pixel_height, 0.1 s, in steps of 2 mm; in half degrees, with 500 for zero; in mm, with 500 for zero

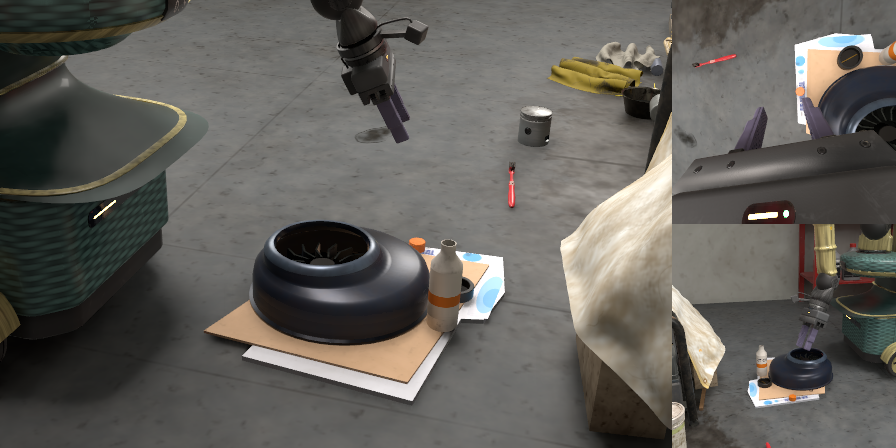R 108 479 1312, 45 89 10, -8 15 -99, 50. Camera 692, 1 44 90, 100 -2 0

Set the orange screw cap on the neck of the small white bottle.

R410148087492475511500
